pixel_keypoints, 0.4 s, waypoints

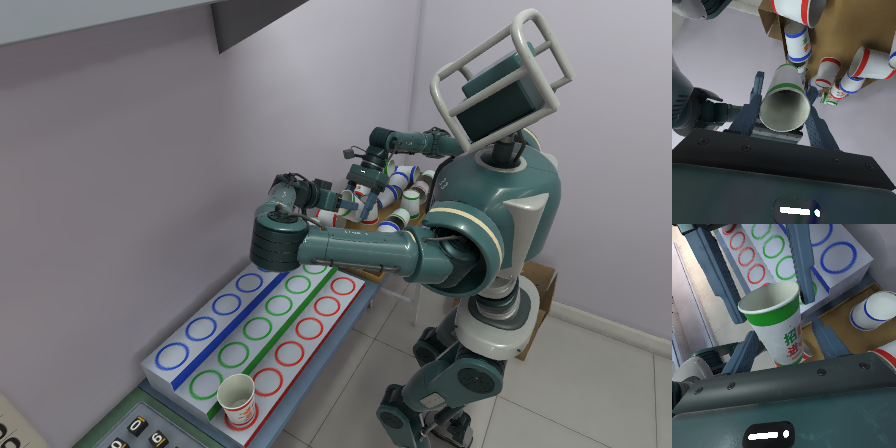R 50 -38 1127, -38 92 5, -64 -30 71, 74. L 23 -56 1091, 68 11 73, -69 -25 68, 60. Base. Camera 1703, -1 -80 -60

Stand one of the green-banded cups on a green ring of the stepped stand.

R536407504532474504509460504 L459459462484466463503479467
